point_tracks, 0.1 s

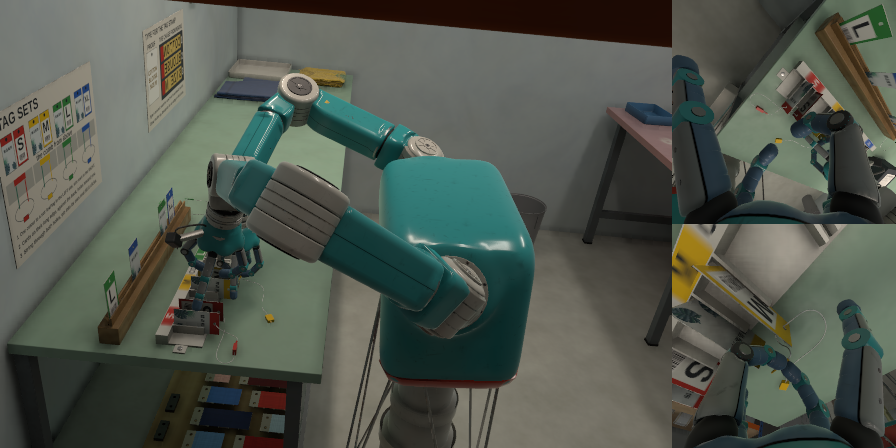R -205 114 1342, -1 91 42, 100 4 -6, 0, tips 0 -6 110, 75 0 122, 0 6 110, -76 0 122. L -220 86 1098, -27 75 60, -96 -29 -7, 24, tips 0 18 111, 97 0 108, 0 -19 112, -95 0 110. Base. Camera 788, 8 -88 -46
0: (237.3, 225.4, 1.292)
1: (235.6, 275.5, 1.342)
2: (244.8, 275.9, 1.341)
3: (0.000, -0.006, 0.110)
4: (0.075, 0.000, 0.122)
5: (0.000, 0.006, 0.110)
6: (-0.076, 0.000, 0.122)
10: (221.8, 220.6, 1.026)
11: (198.9, 268.2, 1.097)
12: (222.8, 275.1, 1.100)
13: (0.000, 0.018, 0.111)
14: (0.097, 0.000, 0.108)
15: (0.000, -0.019, 0.112)
16: (-0.095, 0.000, 0.110)
base: (0.000, 0.000, 0.000)

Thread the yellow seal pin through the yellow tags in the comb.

0: (242.5, 231.9, 1.294)
1: (233.4, 278.6, 1.351)
2: (242.6, 280.1, 1.351)
3: (0.000, 0.000, 0.106)
4: (0.076, 0.000, 0.121)
5: (0.000, -0.001, 0.105)
10: (221.6, 220.7, 1.027)
11: (198.7, 268.4, 1.097)
12: (222.5, 275.3, 1.100)
14: (0.096, 0.000, 0.109)
16: (-0.097, 0.000, 0.109)
